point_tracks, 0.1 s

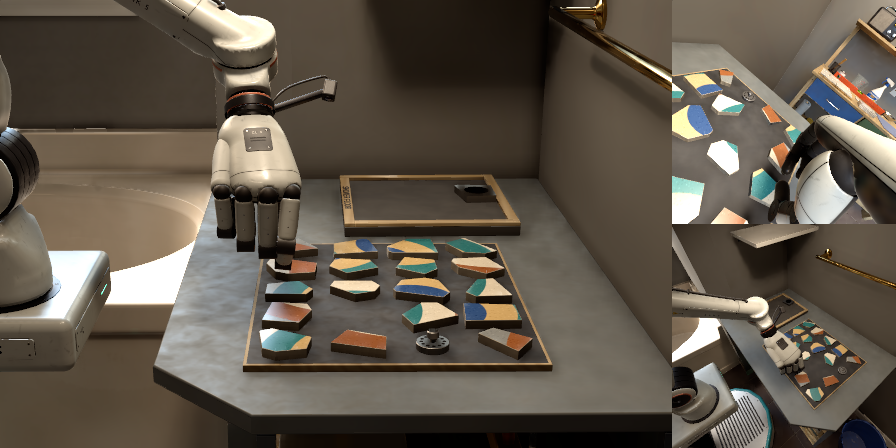R -74 54 1352, 2 95 31, 17 30 -94, 2, tips 25 48 154, 26 82 155, 9 62 104, -14 57 93, -30 56 84. Base. Camera 535, 0 -95 -32
0: (273.9, 175.3, 1.315)
1: (276.2, 262.4, 1.363)
2: (278.2, 268.2, 1.342)
3: (0.025, 0.048, 0.154)
4: (0.026, 0.082, 0.155)
5: (0.009, 0.062, 0.104)
6: (-0.014, 0.057, 0.093)
7: (-0.030, 0.056, 0.084)
base: (0.000, 0.000, 0.000)

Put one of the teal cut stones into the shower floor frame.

0: (277.1, 182.9, 1.327)
1: (278.5, 268.2, 1.376)
2: (279.8, 274.6, 1.355)
3: (0.024, 0.048, 0.155)
4: (0.026, 0.084, 0.156)
5: (0.009, 0.062, 0.106)
6: (-0.014, 0.058, 0.094)
